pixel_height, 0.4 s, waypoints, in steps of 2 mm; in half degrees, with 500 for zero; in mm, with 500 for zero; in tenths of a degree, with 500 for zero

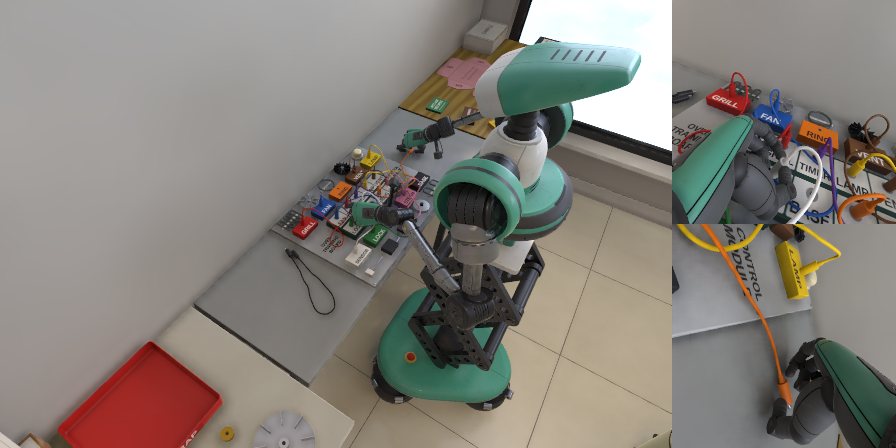R 307 1120 1393, 5 90 44, -99 0 11, 17, tips 17 24 106, 17 69 108, 6 43 74, -10 41 66, -21 39 60. L 91 1063 1033, -1 65 76, 100 0 1, 2, tips 17 -34 106, 18 -57 109, 7 -45 62, -10 -43 56, -22 -42 50. Base. Camera 1942, 0 75 67, 100 0 0

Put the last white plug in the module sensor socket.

R409152409t500500500i500500500m500500500l500500500 L360206435501500499498t502489495i502511494m500500500r500501500l500500500 B500500500
